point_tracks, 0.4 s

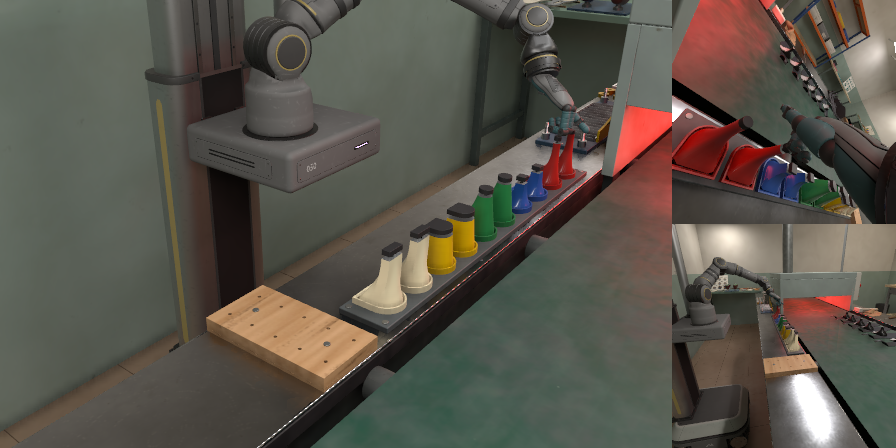R 392 -156 1277, -19 92 35, 48 40 -79, 0, tips 53 81 67, 19 42 61, 4 42 64. Base. Camera 1277, 0 -90 -44
0: (567.7, 73.9, 1.235)
1: (543.9, 136.9, 1.285)
2: (551.7, 140.1, 1.269)
3: (0.053, 0.081, 0.067)
4: (0.019, 0.042, 0.061)
5: (0.004, 0.042, 0.064)
base: (0.000, 0.000, 0.000)

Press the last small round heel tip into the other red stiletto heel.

0: (565.7, 82.9, 1.243)
1: (542.2, 145.1, 1.293)
2: (549.9, 148.5, 1.277)
3: (0.054, 0.081, 0.067)
